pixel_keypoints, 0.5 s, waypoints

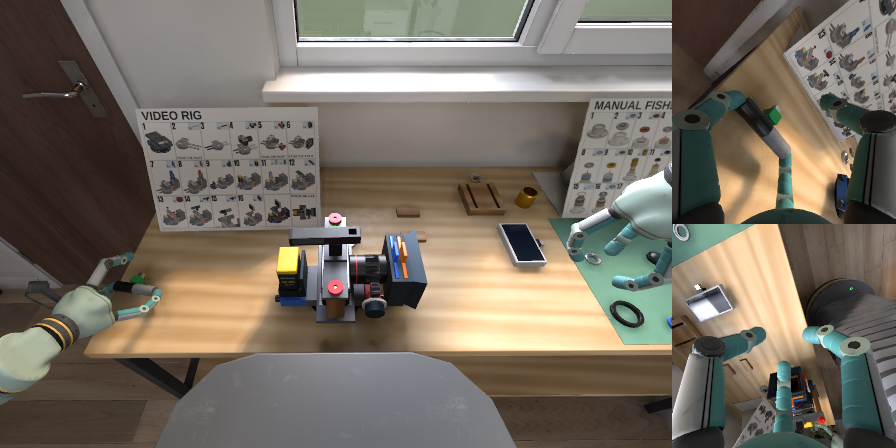R 396 53 456, 0 66 75, -76 49 -42, 49, tips 0 -32 146, 28 17 147, -28 16 147. L -432 119 657, 15 -36 92, 8 -92 -38, 95, tips 0 53 146, 50 -27 146, -50 -27 147. Base. Head -1 49. Camera 630, 0 -66 -76

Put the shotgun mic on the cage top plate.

R833466499776533502756572497t500499500i500500500m500500500 L235626460285539470294603463t500500500i471506496m529505496 B500500500
